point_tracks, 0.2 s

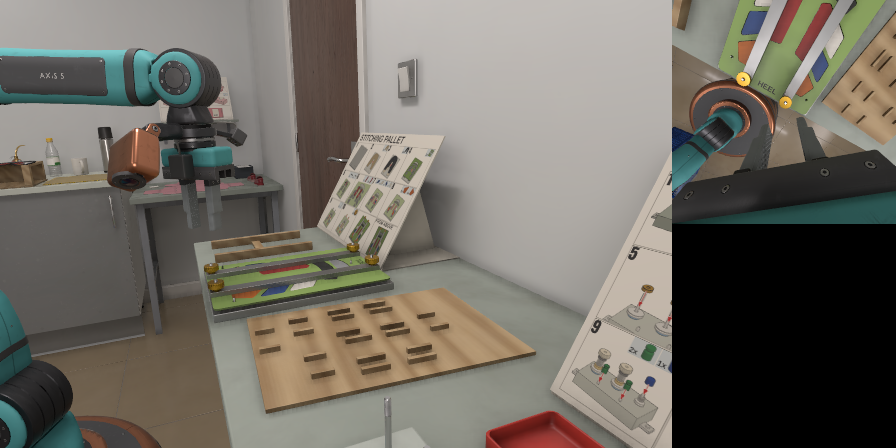R -218 -4 725, 5 97 23, 89 7 -45, 36. Camera 310, -4 -97 -24
0: (194.6, 147.3, 0.697)
1: (190.9, 219.7, 0.737)
2: (216.4, 221.8, 0.712)

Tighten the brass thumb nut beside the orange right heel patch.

0: (184.6, 129.7, 0.686)
1: (181.3, 204.0, 0.727)
2: (206.8, 205.7, 0.702)
